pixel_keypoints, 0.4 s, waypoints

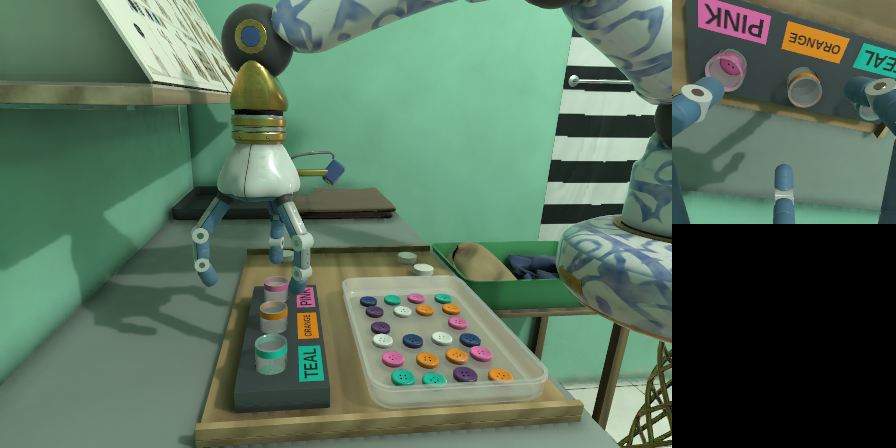R -89 54 494, -3 97 24, -16 23 -96, 99, tips 0 -58 146, 50 29 147, -50 29 146. Base. Camera 1092, 2 -96 -28

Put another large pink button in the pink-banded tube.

R453418506464549481442588540t500512500i486492497m515492496 B500500500
